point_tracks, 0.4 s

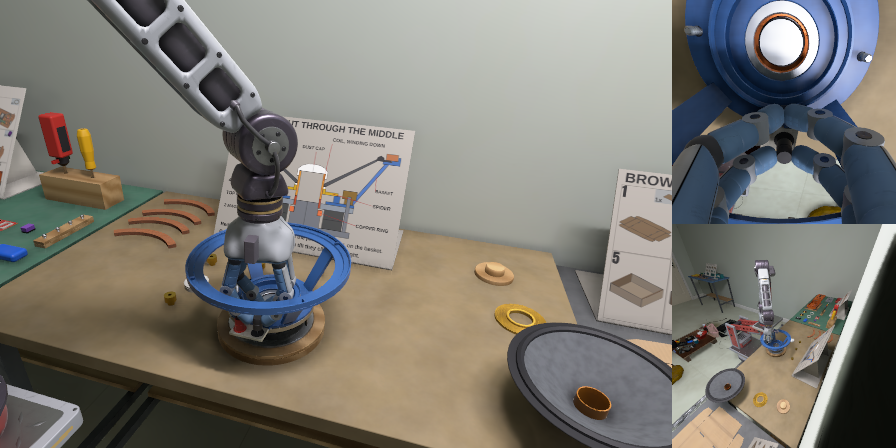R -111 124 630, -6 92 40, 99 10 -6, 0, tips 19 -6 146, 18 7 146, -18 13 147, -18 -13 147. Base. Camera 488, 5 -89 -45
0: (259.3, 233.6, 0.582)
1: (253.2, 306.3, 0.630)
2: (266.5, 307.8, 0.629)
3: (0.019, -0.006, 0.146)
4: (0.018, 0.007, 0.146)
5: (-0.018, 0.013, 0.147)
6: (-0.018, -0.013, 0.147)
base: (0.000, 0.000, 0.000)

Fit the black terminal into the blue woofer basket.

0: (259.4, 233.9, 0.582)
1: (247.1, 305.8, 0.631)
2: (272.7, 308.7, 0.629)
3: (0.019, -0.017, 0.146)
4: (0.018, 0.017, 0.146)
5: (-0.018, 0.018, 0.146)
6: (-0.018, -0.019, 0.146)
